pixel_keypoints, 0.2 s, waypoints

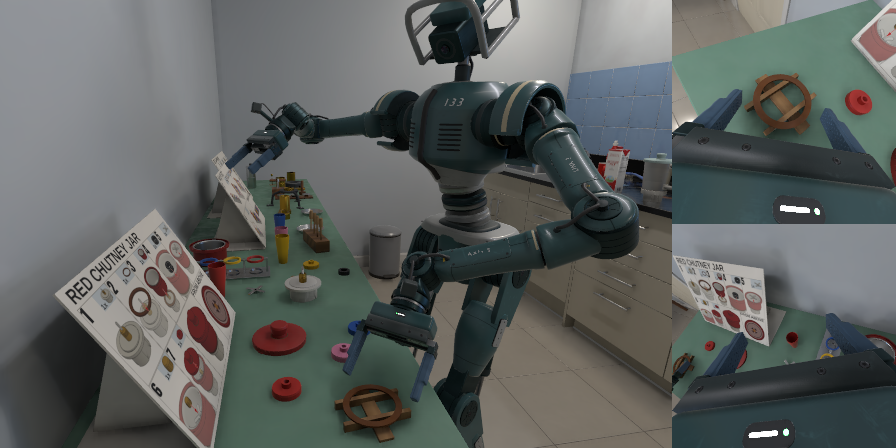R -239 -147 1004, -62 70 -37, -66 -20 73, 110. L 73 252 644, -42 78 -46, -85 -15 51, 110. Base. Camera 463, 0 -96 -27

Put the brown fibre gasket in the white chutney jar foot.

R437369500 L564647486505726486577771484 B500500500
